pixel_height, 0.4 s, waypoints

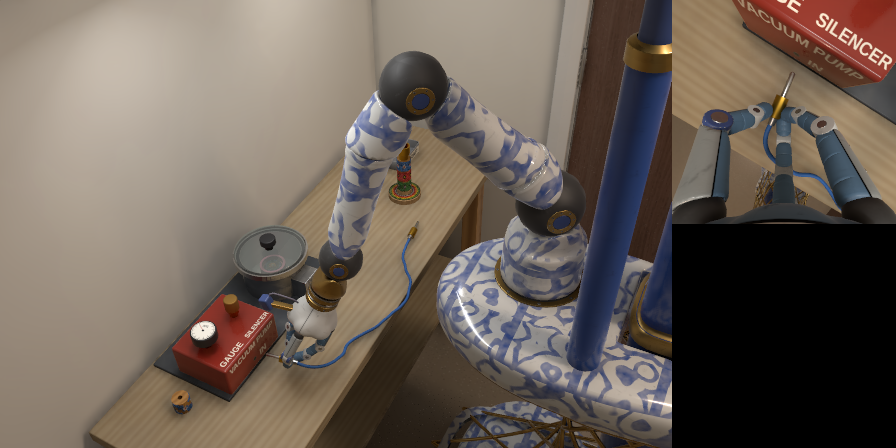R -165 1016 830, -42 91 -5, 43 24 87, 7, tips 0 -23 146, 6 1 147, -4 2 147. Base. Camera 1066, -6 64 76, 100 9 0

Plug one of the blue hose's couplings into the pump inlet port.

R287364035498508501511t500513495i479490486m521488485 B500500500
